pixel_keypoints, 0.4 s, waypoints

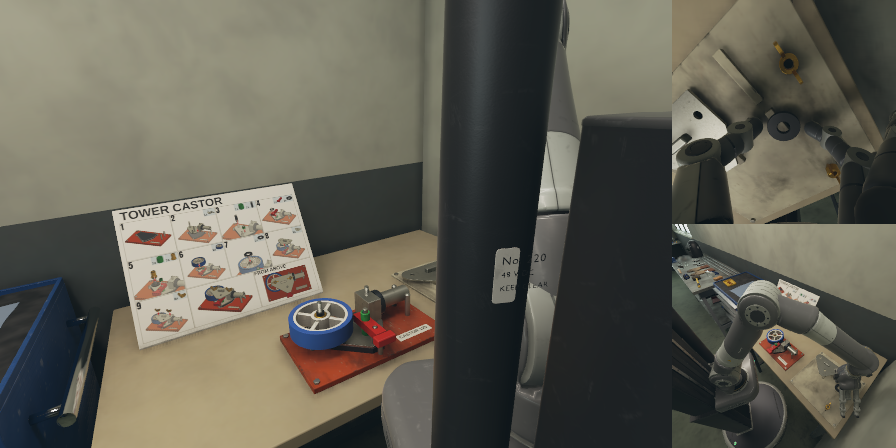R 401 107 930, 6 95 30, 98 0 -21, 54, tips 0 -40 176, 30 125 156, 0 37 178, -30 123 158. Base. Camera 435, -6 -95 -31

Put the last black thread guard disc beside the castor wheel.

R650496499635558498660560501t500505500i500499500m500495500r500502499 B500500500
